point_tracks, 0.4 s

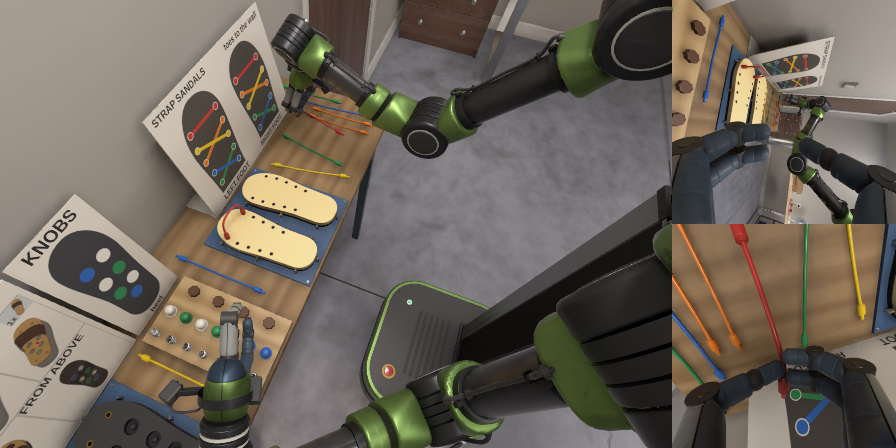R -103 -312 964, -22 55 81, -49 66 -58, 0, tips 0 -8 130, 12 7 132, -12 9 131. L -147 133 535, -7 -71 70, 8 -70 -70, 27, tips 0 22 129, 12 -21 131, -12 -21 131. Base. Camera 1586, 3 -49 -87
0: (303.8, 69.8, 0.867)
1: (299.3, 107.5, 0.969)
2: (295.3, 110.9, 0.958)
3: (0.000, -0.008, 0.130)
4: (0.012, 0.007, 0.132)
5: (-0.012, 0.009, 0.131)
10: (226.6, 393.2, 0.451)
11: (236.5, 302.0, 0.518)
12: (239.8, 318.3, 0.551)
13: (0.000, 0.022, 0.129)
14: (0.012, -0.021, 0.131)
15: (-0.012, -0.021, 0.131)
base: (0.000, 0.000, 0.000)

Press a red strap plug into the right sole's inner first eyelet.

0: (306.1, 75.2, 0.865)
1: (283.3, 115.0, 0.929)
2: (278.1, 113.7, 0.913)
3: (0.000, -0.002, 0.127)
4: (0.012, 0.002, 0.129)
5: (-0.012, 0.005, 0.129)
10: (226.9, 392.8, 0.451)
11: (236.6, 301.6, 0.518)
12: (240.0, 318.0, 0.551)
13: (0.000, 0.023, 0.129)
14: (0.012, -0.022, 0.131)
